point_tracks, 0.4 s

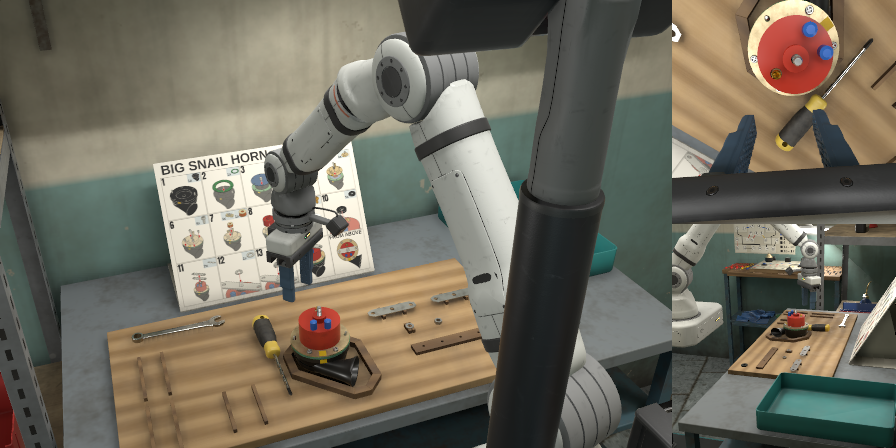R -67 107 1212, 2 88 48, -46 44 -77, 50. Base. Camera 1704, -1 -87 -50
0: (293.4, 224.3, 1.155)
1: (306.6, 274.7, 1.239)
2: (286.5, 294.9, 1.185)
base: (0.000, 0.000, 0.000)

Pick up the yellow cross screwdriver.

0: (281.7, 227.5, 1.167)
1: (283.8, 276.0, 1.255)
2: (287.1, 298.1, 1.195)
